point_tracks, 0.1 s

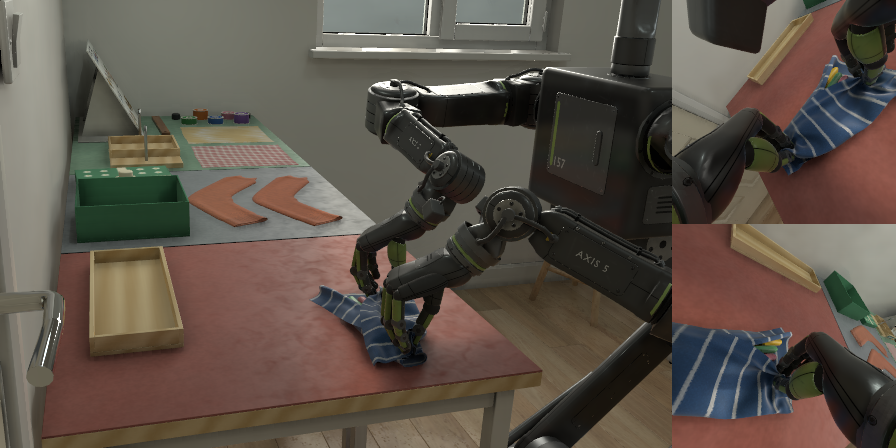R 66 107 1159, -4 95 32, -96 -12 23, 6, tips 16 36 125, 21 56 126, 4 58 125, -13 59 122, -27 59 109. L 95 151 988, -11 94 32, 99 14 -7, 0, tips 16 -38 125, 22 -51 126, 4 -48 126, -12 -47 122, -28 -49 109. Base. Camera 476, 4 -95 -31
0: (381.5, 218.6, 1.121)
1: (385.1, 292.1, 1.156)
2: (368.8, 289.7, 1.162)
3: (0.016, 0.036, 0.125)
4: (0.021, 0.056, 0.126)
5: (0.004, 0.058, 0.125)
6: (-0.013, 0.059, 0.122)
7: (-0.027, 0.059, 0.109)
10: (418.4, 252.7, 0.950)
11: (412.9, 336.7, 0.987)
12: (398.0, 334.5, 0.989)
13: (0.016, -0.038, 0.125)
14: (0.022, -0.051, 0.126)
15: (0.004, -0.048, 0.126)
16: (-0.012, -0.047, 0.122)
17: (-0.028, -0.049, 0.109)
base: (0.000, 0.000, 0.000)

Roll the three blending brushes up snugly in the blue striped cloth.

0: (382.4, 218.7, 1.121)
1: (384.0, 291.9, 1.157)
2: (371.6, 290.1, 1.162)
3: (0.015, 0.041, 0.125)
4: (0.021, 0.049, 0.125)
5: (0.004, 0.053, 0.125)
6: (-0.013, 0.054, 0.122)
7: (-0.027, 0.053, 0.109)
10: (418.2, 252.7, 0.949)
11: (412.7, 336.8, 0.987)
12: (397.9, 334.6, 0.989)
13: (0.016, -0.056, 0.119)
14: (0.021, -0.042, 0.122)
15: (0.005, -0.042, 0.123)
